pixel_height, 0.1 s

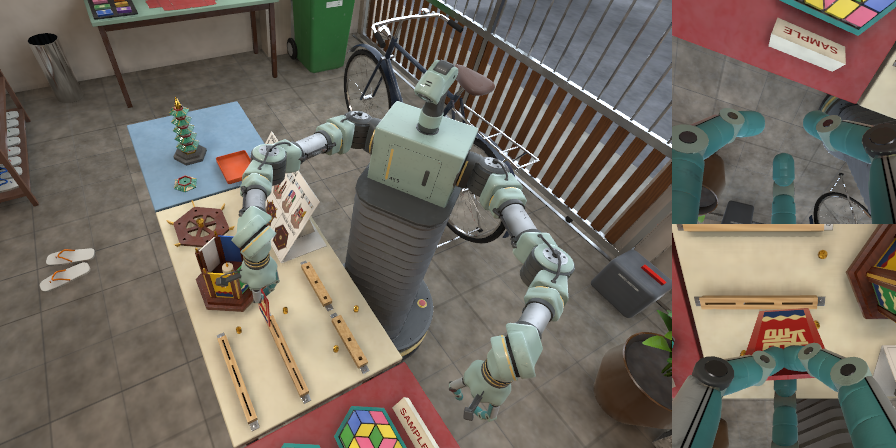R -133 929 549, -1 100 0, 3 0 100, 0, tips 0 -6 145, 6 2 145, -8 6 147. L 374 936 299, 0 100 0, -98 0 19, 34, tips 0 25 147, 22 -13 147, -21 -13 147. Base. Camera 1241, 5 76 65, 100 -7 0

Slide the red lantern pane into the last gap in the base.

R245273353501501499531t500523484i471485474m532480471 L471397305500500500501t500500500i500501501m500500500 B500500500
